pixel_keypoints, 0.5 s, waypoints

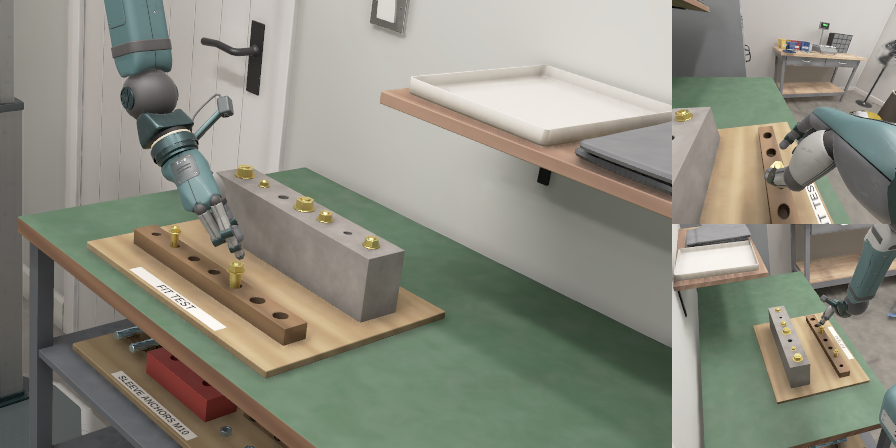R -135 24 1395, 46 79 39, 11 39 -91, 21, tips 16 21 124, 15 72 126, 6 43 74. Base. Camera 657, 11 -92 -37

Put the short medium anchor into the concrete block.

R353434503398532501399548504t500502500i500497499m500500500 B500500500
